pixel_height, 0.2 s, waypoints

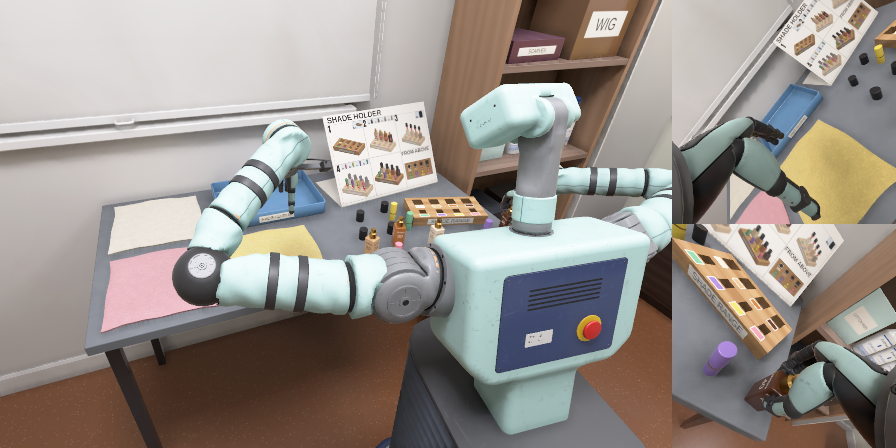R 555 647 1019, 0 100 0, -21 0 98, 28, tips 13 18 105, 18 58 106, 4 58 106. L -92 476 794, 0 100 0, 25 0 -97, 81, tips 13 10 103, 18 -89 104, 3 -89 105. Base. Camera 707, 2 56 83, 100 -4 0

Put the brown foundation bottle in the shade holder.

R507215060500500500485t500506499i500497499m500499499 L287197231 B500500500
